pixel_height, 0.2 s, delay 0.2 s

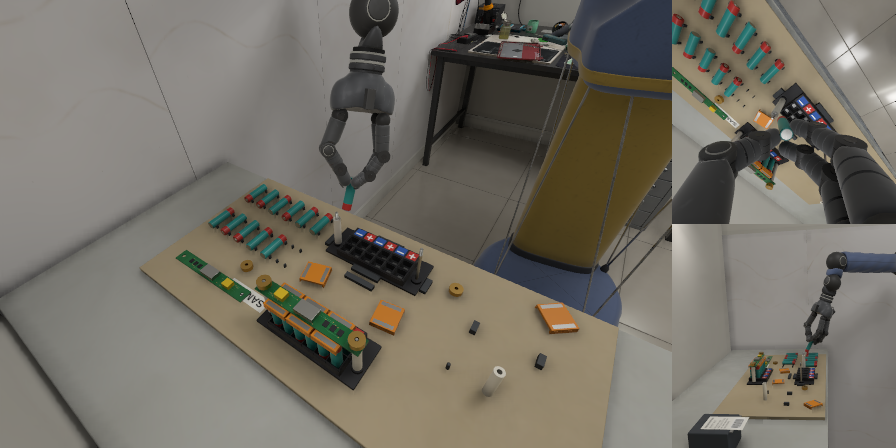R 13 359 521, -15 92 -35, 97 21 14, 3, tips 0 -15 176, 15 17 179, -15 4 175. Base. Camera 529, -3 67 74, 100 5 0

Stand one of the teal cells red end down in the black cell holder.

R353183165518484494497t500507498i500486495m500500500 B500500500
